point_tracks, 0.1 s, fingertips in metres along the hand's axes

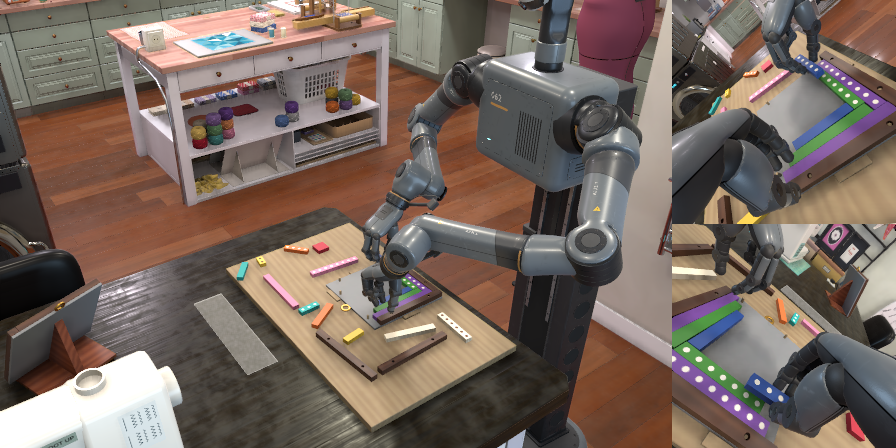R 117 84 1651, -1 86 50, -80 29 -52, 13, tips 16 31 123, 25 60 125, 6 61 124, -13 41 58. L 114 182 1473, 7 89 45, 58 33 -75, 24, tips 16 -26 124, 25 -67 125, 6 -67 124, -13 -40 66. Base. Camera 997, -2 -85 -52
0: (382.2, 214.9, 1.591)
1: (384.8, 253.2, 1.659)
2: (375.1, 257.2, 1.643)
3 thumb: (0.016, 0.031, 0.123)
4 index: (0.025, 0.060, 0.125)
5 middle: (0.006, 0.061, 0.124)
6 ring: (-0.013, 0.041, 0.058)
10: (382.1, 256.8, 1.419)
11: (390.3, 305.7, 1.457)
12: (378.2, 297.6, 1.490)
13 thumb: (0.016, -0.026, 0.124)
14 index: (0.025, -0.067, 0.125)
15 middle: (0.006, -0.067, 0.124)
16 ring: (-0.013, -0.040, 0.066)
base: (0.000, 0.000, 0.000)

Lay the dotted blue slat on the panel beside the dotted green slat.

0: (386.8, 224.2, 1.555)
1: (387.4, 263.8, 1.621)
2: (381.3, 266.3, 1.611)
3 thumb: (0.018, 0.041, 0.121)
4 index: (0.024, 0.055, 0.123)
5 middle: (0.006, 0.057, 0.123)
10: (382.3, 266.8, 1.384)
11: (387.2, 314.8, 1.432)
12: (374.9, 304.8, 1.463)
